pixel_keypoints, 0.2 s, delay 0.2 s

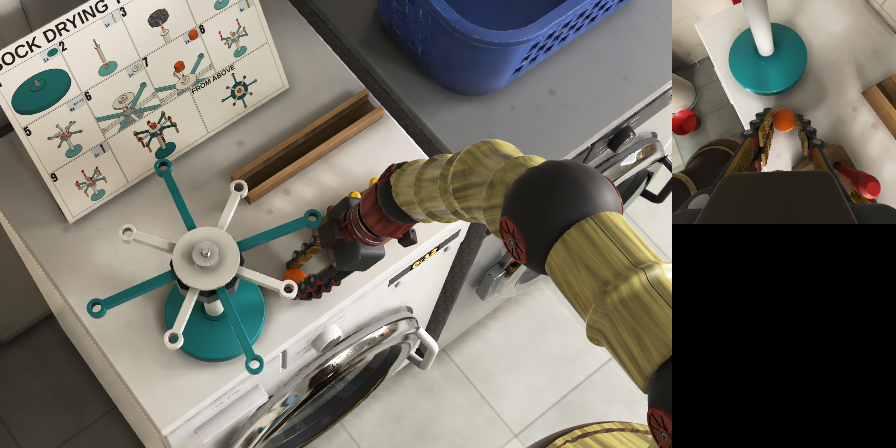R -53 79 1569, -53 43 73, -18 -90 40, 36. Base. Camera 1496, 5 -41 -91

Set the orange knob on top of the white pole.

R510523494469595495464552493 B500500500
